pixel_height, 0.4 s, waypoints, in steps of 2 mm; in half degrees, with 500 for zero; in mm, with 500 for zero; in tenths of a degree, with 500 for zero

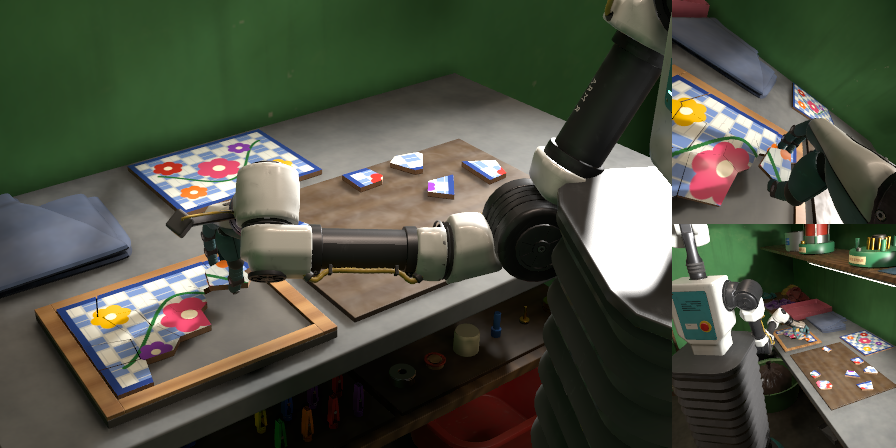R -155 691 1090, -7 99 15, -42 -17 89, 45, tips 15 16 124, 24 74 125, 7 77 125, -10 43 56, -22 42 51. Base. Camera 1599, 0 49 87, 100 1 0

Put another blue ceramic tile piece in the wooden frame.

R224274452501505500485t500509499i500496499m500495499r500500500l500500500 B500500500
